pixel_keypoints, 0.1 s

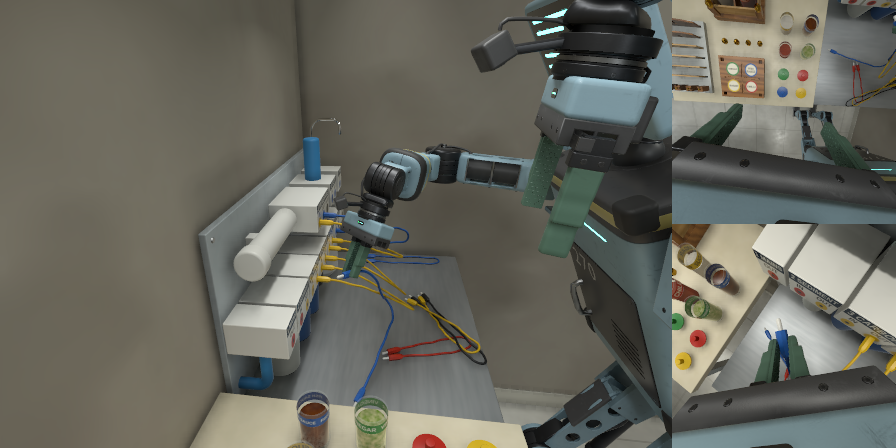R 34 102 826, -34 94 8, -61 -29 74, 13. L 196 -9 354, -10 90 42, 32 -37 87, 110. Base. Camera 693, -3 -92 -38

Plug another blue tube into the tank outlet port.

R537453467515531480511526471 L754284500 B500500500
